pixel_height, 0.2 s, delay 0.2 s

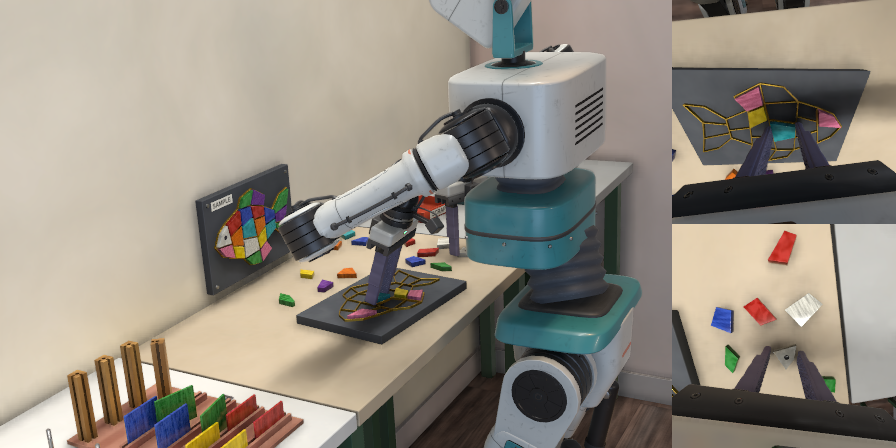R 243 729 2064, 0 100 -1, 79 1 61, 49. L 31 711 1771, -27 95 15, -48 0 -88, 43. Base. Camera 751, -2 30 95, 100 8 0

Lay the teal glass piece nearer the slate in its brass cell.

R463246021500500500484 L377292040500500500515 B500500500
